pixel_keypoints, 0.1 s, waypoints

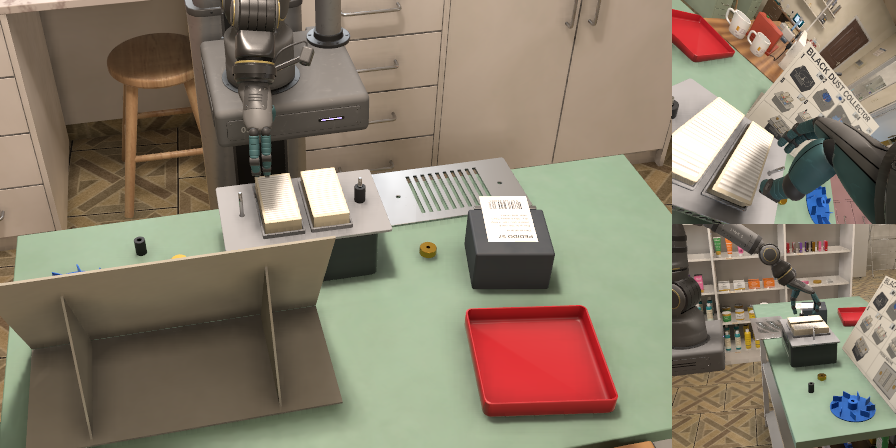R -110 -100 1363, 0 77 63, -3 63 -77, 47, tips 12 10 104, 20 69 105, 6 70 105. Base. Camera 1748, 0 -77 -64

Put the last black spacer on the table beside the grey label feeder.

R503285498500371497506405500t500500500i500500500 B501500500
